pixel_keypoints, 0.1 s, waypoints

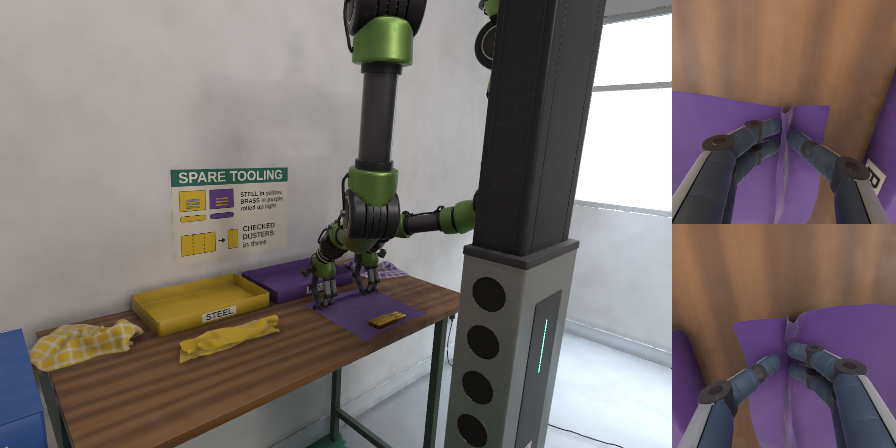R 96 219 1341, -4 98 21, 67 18 -72, 7, tips 0 -12 145, 12 12 147, -12 11 147. L -44 240 1215, -4 98 20, -67 -18 72, 6, tips 0 12 145, 12 -11 147, -12 -11 147. Base. Camera 1344, 4 -98 -21

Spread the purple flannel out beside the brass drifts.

R530545498526594496530597501t500505500i500495500m500495500 L486560499483615496486618502t500495500i500505500m500505500 B500500500
